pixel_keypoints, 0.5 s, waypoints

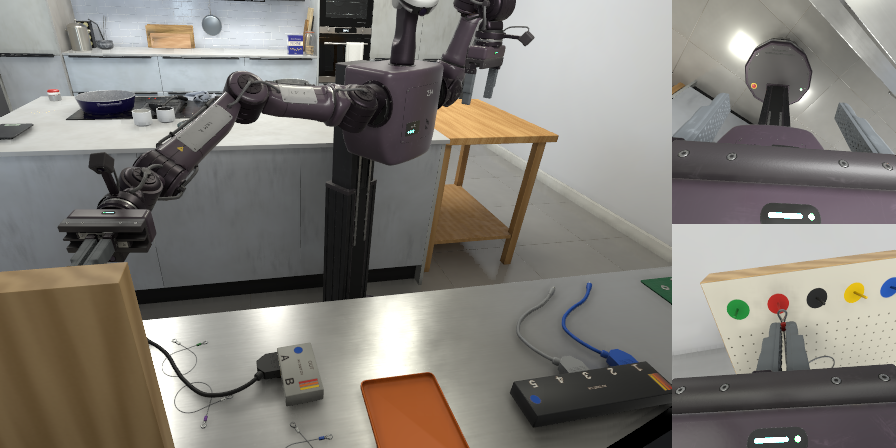R -322 64 513, 5 57 -82, -100 0 -7, 4. L 366 -329 1052, -4 87 49, -69 33 -65, 110. Base. Camera 655, 4 -87 -49

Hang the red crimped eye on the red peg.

R280499492252580490235580491 L650233501 B500500500
